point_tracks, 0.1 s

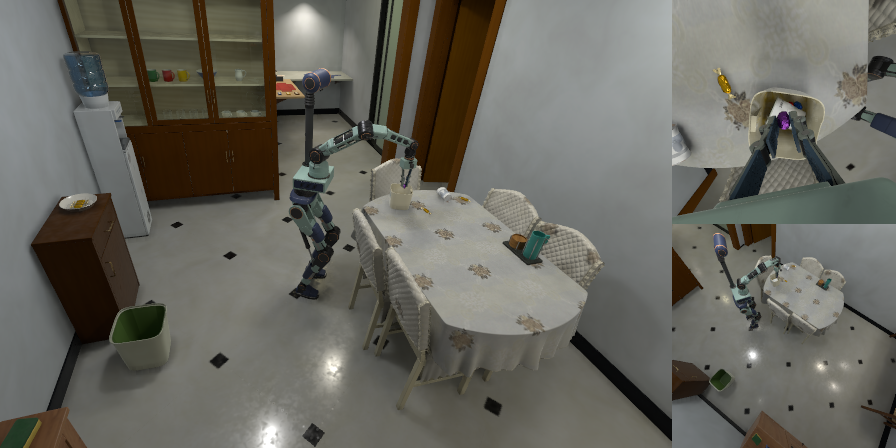R 464 -273 2407, -6 83 55, -94 14 -31, 21. Base. Camera 2031, 6 -83 -55
0: (406.5, 166.4, 2.341)
1: (406.2, 182.4, 2.413)
2: (400.9, 183.1, 2.401)
base: (0.000, 0.000, 0.000)

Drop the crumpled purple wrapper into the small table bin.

0: (406.4, 167.1, 2.343)
1: (405.9, 183.0, 2.417)
2: (400.8, 183.6, 2.405)
